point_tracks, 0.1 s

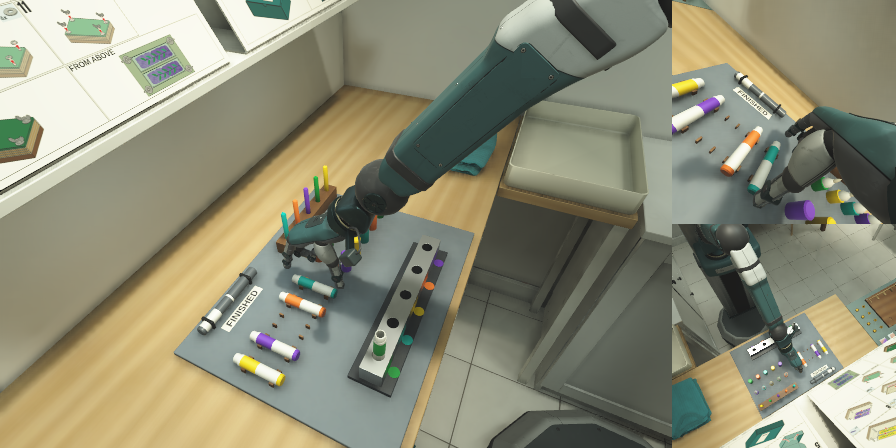R -42 86 686, 1 76 64, -89 -28 35, 63, tips 15 -6 124, 15 100 125, 7 44 74. Camera 1383, -4 -73 -68
0: (307.3, 219.1, 0.609)
1: (332.2, 279.1, 0.672)
2: (291.4, 263.8, 0.701)
3: (0.015, -0.006, 0.124)
4: (0.015, 0.100, 0.125)
5: (0.007, 0.044, 0.074)

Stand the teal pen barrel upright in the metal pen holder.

0: (308.0, 227.8, 0.621)
1: (334.5, 286.8, 0.682)
2: (290.3, 269.9, 0.715)
3: (0.015, -0.012, 0.124)
4: (0.015, 0.105, 0.124)
